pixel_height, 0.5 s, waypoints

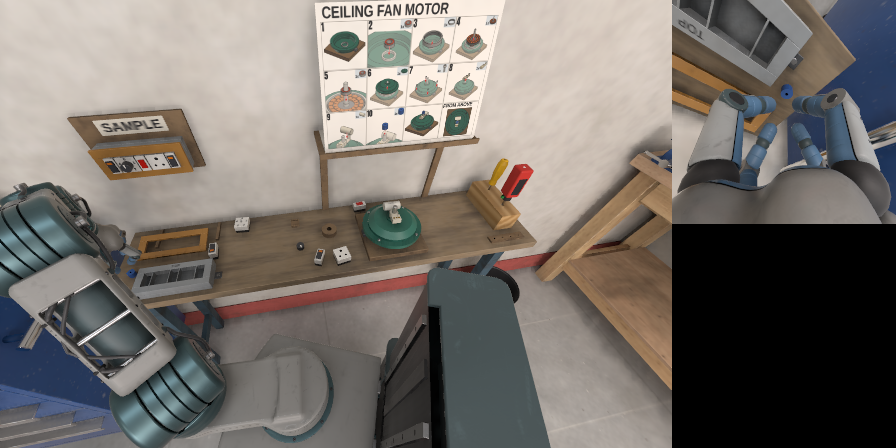R -615 616 425, -18 97 18, -98 -17 -7, 37, tips 0 -28 157, 28 0 157, 0 28 157, -28 0 157. Base. Head -78 48. Camera 702, 0 74 67, 100 0 0

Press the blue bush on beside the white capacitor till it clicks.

R119261070490465486501t500499500i500500501m500501500r499500500 B500500500 E500500
